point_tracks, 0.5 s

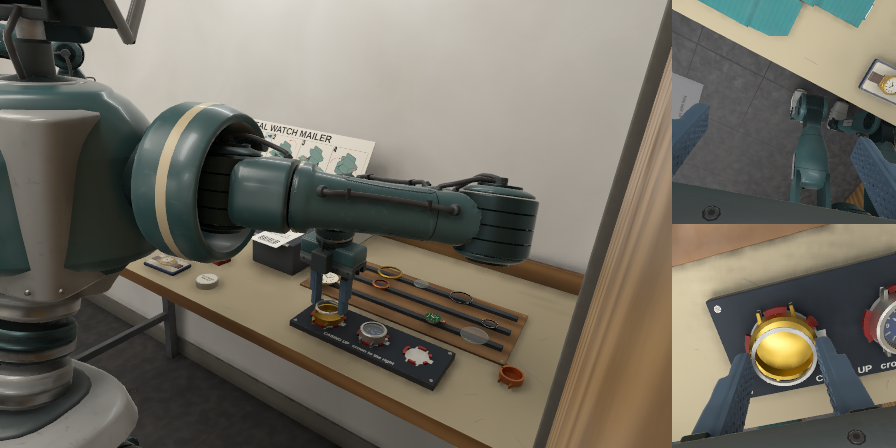R -12 142 834, -7 93 37, 83 26 -50, 48. L -536 -139 963, -7 93 37, 95 18 -27, 110. Base. Camera 486, 7 -93 -37
0: (333.1, 240.6, 0.790)
1: (313.5, 294.5, 0.851)
2: (344.1, 307.3, 0.817)
10: (72.0, 98.3, 0.919)
11: (105.2, 161.3, 0.945)
12: (56.2, 152.7, 0.981)
base: (0.000, 0.000, 0.000)

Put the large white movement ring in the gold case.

0: (333.4, 245.4, 0.794)
1: (314.8, 299.2, 0.853)
2: (343.2, 311.2, 0.822)
10: (72.0, 98.3, 0.919)
11: (105.2, 161.3, 0.945)
12: (56.2, 152.8, 0.981)
